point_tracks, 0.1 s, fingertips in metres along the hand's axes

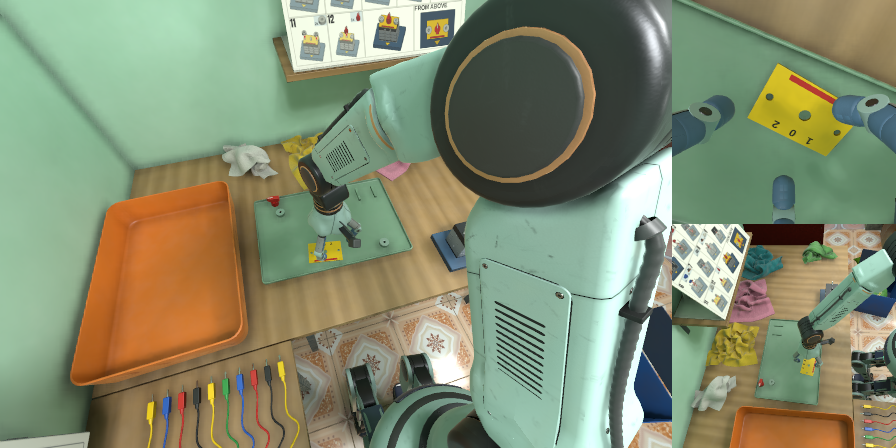R -12 41 673, 2 54 84, -99 10 -4, 75, tips 0 -46 146, 39 22 146, -39 23 146. Base. Camera 633, 0 -56 -83
0: (328.1, 211.8, 0.572)
1: (348.7, 237.3, 0.675)
2: (311.4, 241.2, 0.671)
3 thumb: (0.000, -0.046, 0.146)
4 index: (0.039, 0.022, 0.146)
5 middle: (-0.039, 0.023, 0.146)
base: (0.000, 0.000, 0.000)

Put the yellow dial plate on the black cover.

0: (329.5, 211.9, 0.572)
1: (349.2, 239.0, 0.673)
2: (311.4, 242.5, 0.668)
4 index: (0.039, 0.023, 0.146)
